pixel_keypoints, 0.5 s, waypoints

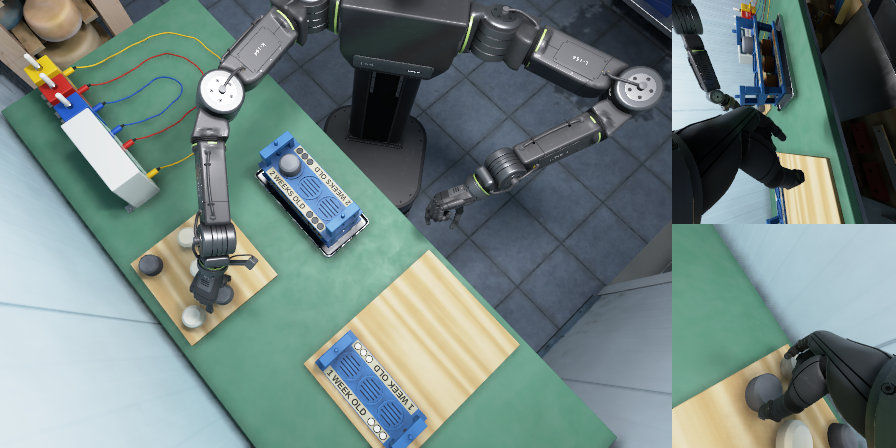R -275 167 1031, -1 27 96, -44 87 -24, 48, tips 12 -2 104, 13 81 105, 5 36 62, -8 34 55, -18 32 50. L 255 -2 1067, -11 81 57, 99 17 -4, 30, tips 12 -10 105, 13 -68 105, 5 -36 63, -8 -34 55, -18 -33 50. Base. Camera 1123, 1 -27 -96

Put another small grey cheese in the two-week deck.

R367592514388585512375619514t500500500i500501500m500500499r500500500l500500500 L616434501614500500591495500t500500500i500500500m500500500r500500499l500500500
